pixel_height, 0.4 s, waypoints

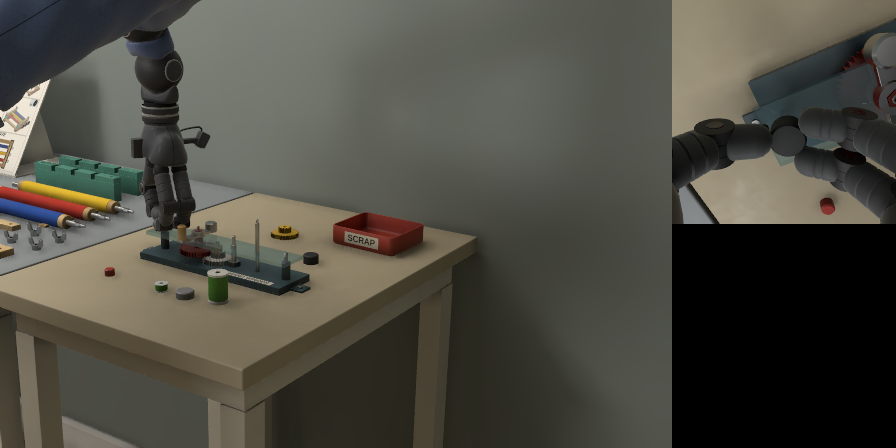R -280 455 1484, 0 100 0, 51 0 -86, 15, tips 0 -19 157, 15 19 159, -15 18 159. Base. Camera 506, 1 29 96, 100 -2 0

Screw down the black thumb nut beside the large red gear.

R163225051500593500485t500505498i500495498m500494498 B500500500
